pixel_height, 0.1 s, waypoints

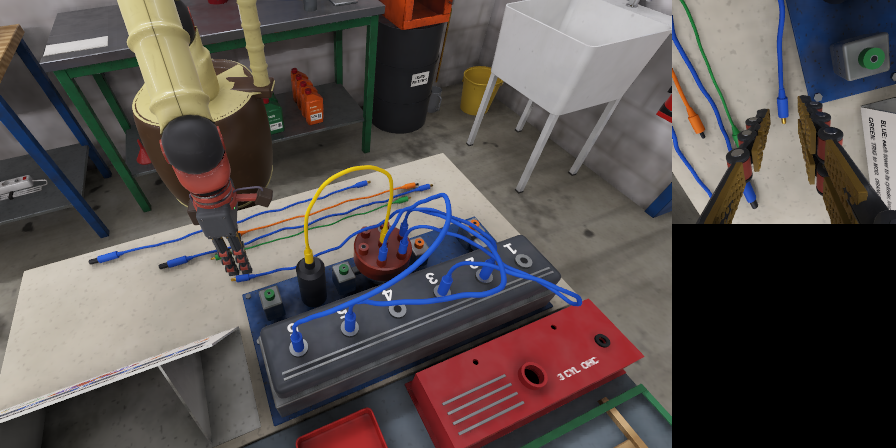R -206 578 407, 0 100 -1, 14 -1 -99, 30. Base. Camera 659, -2 76 65, 100 2 0

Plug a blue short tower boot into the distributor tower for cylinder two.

R241264057500499501490 B501500500
